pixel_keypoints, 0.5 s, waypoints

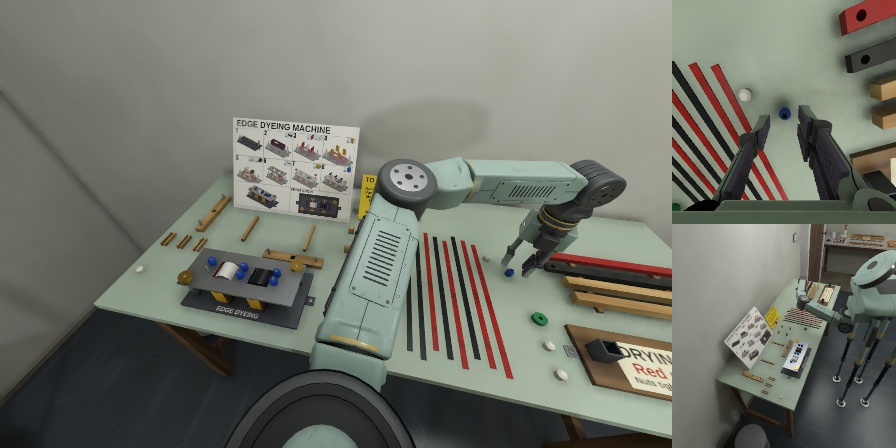R 470 101 609, 0 72 70, 85 36 -37, 36. Base. Camera 552, 0 -72 -70

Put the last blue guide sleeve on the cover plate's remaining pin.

R701522539 B500500500
